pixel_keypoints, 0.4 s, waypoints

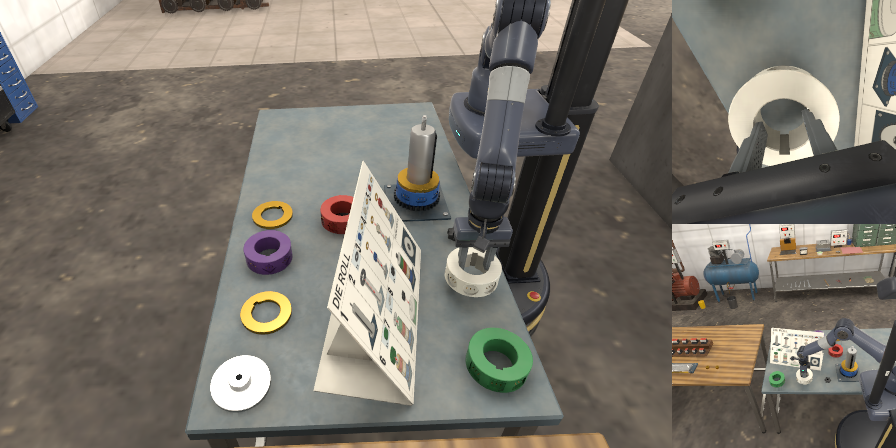R 312 89 1007, 4 75 66, -100 1 5, 45. Base. Camera 815, -4 -76 -65

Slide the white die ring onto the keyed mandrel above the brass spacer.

R647483481658544482619546483 B500500500
